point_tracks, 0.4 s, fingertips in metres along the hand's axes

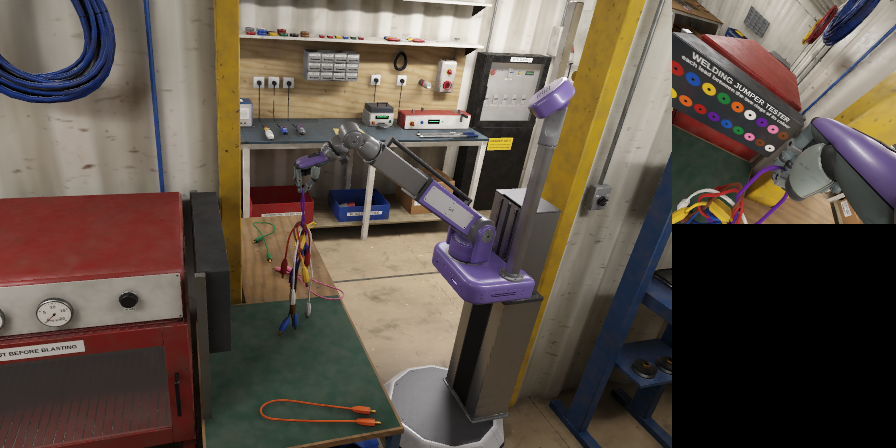R -110 -111 1587, -25 87 42, -97 -18 -18, 0, tips 15 40 122, 22 52 120, 8 49 124, -8 29 64, -17 31 57. Base. Camera 1157, 8 -89 -45
0: (308.9, 152.9, 1.536)
1: (303.6, 188.8, 1.588)
2: (297.4, 187.5, 1.585)
3 thumb: (0.015, 0.040, 0.122)
4 index: (0.022, 0.052, 0.120)
5 middle: (0.008, 0.049, 0.124)
6 ring: (-0.008, 0.029, 0.064)
7 little: (-0.017, 0.031, 0.057)
base: (0.000, 0.000, 0.000)

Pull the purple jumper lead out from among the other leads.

0: (309.0, 152.4, 1.535)
1: (303.6, 188.3, 1.588)
2: (297.5, 187.0, 1.584)
3 thumb: (0.018, 0.062, 0.112)
4 index: (0.021, 0.043, 0.117)
5 middle: (0.005, 0.037, 0.117)
6 ring: (-0.008, 0.029, 0.063)
7 little: (-0.016, 0.031, 0.057)
